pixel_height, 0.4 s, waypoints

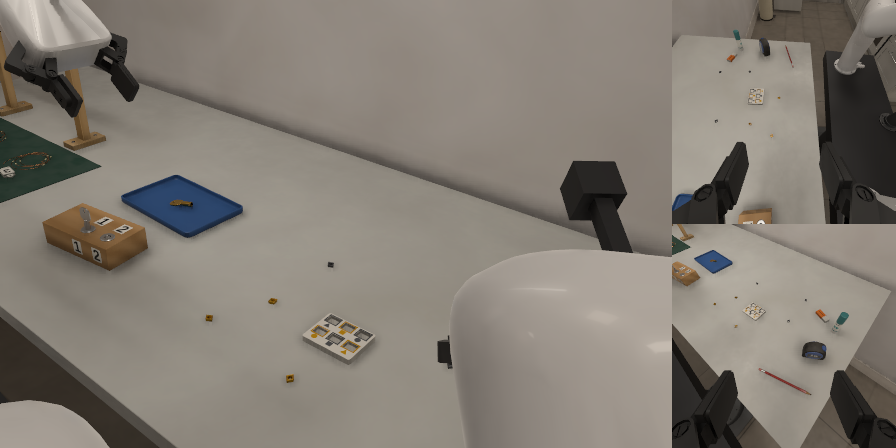R 148 282 332, -2 59 81, 100 1 2, 89. L -280 245 734, 63 62 -48, -59 -3 -81, 71. Camera 556, 1 50 87, 100 -2 0

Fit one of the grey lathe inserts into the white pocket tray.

R543342274 L165136240502488502479
